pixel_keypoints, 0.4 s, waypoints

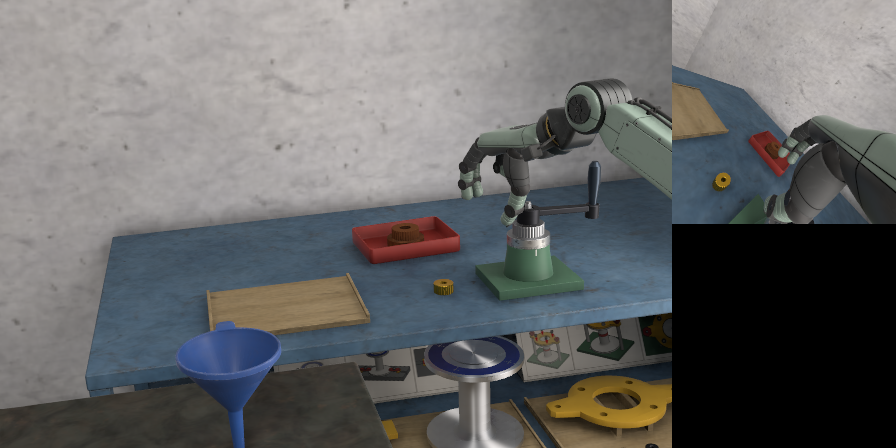R 242 -35 1444, -12 81 58, -56 -54 63, 62, tips 19 16 149, 31 97 150, 8 97 150, -13 48 79. Camera 584, -6 -95 -32

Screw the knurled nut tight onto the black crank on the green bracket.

R642456507634566516597518505t500500500i500500500m500500500r500500500
